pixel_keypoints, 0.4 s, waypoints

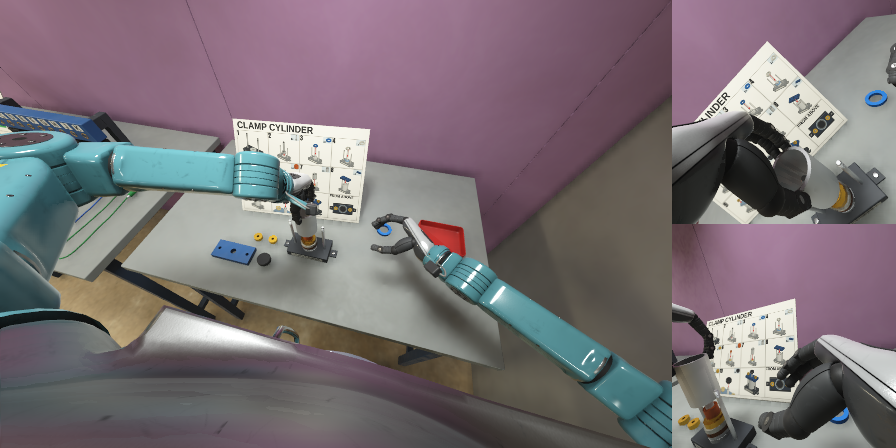R 104 30 569, -84 11 54, 15 -90 41, 46, tips 15 16 124, 21 77 125, 4 77 125. L -82 -37 563, 0 58 81, -24 79 -56, 50, tips 15 -12 125, 24 -78 126, 7 -77 125. Base. Head 14 54. Camera 634, 0 -58 -81

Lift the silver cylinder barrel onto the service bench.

R589510499539532502541500496t500500500i500500500m500500501 L442371366449455394458429386t502481497i498512498m499508498 B499500500
